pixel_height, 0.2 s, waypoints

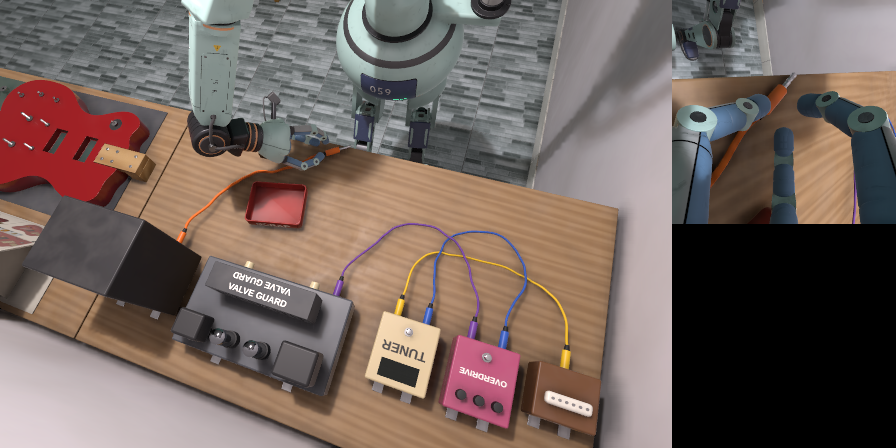R -131 765 494, 76 61 20, 52 -39 -76, 26, tips 0 -21 147, 18 10 147, -18 10 147. Base. Camera 811, -11 93 36, 99 12 0

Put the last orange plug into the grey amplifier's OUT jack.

R325147029500499500499t500500500i500500500m500500500 B500500500
